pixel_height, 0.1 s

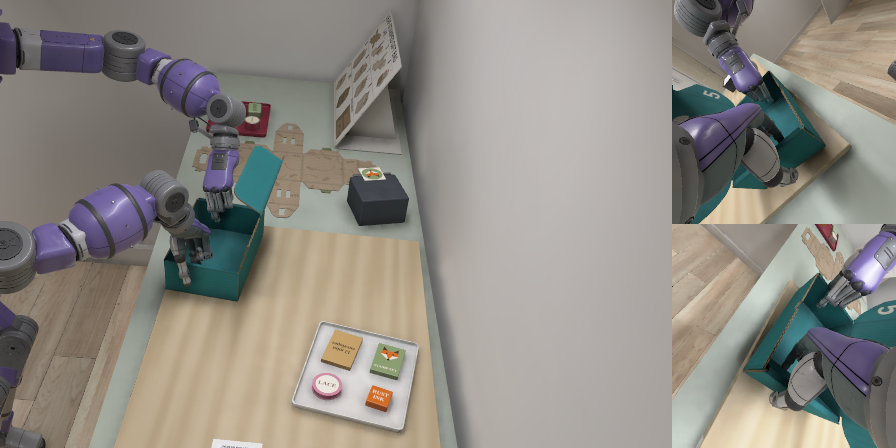R -191 983 1155, 18 92 -34, 21 30 93, 24, tips 15 19 124, 15 74 125, 6 44 74, -10 40 66. L -160 968 1366, 17 99 0, 15 -3 99, 24, tips 15 -19 124, 16 -75 125, 6 -43 74, -10 -41 66. Base. Camera 1038, 6 58 81, 99 -10 0

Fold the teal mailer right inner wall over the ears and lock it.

R192274055500499500496t500505500i500501501m499500500r500500499 L219214059501500501501t500499500i500500500m500497509r500500500
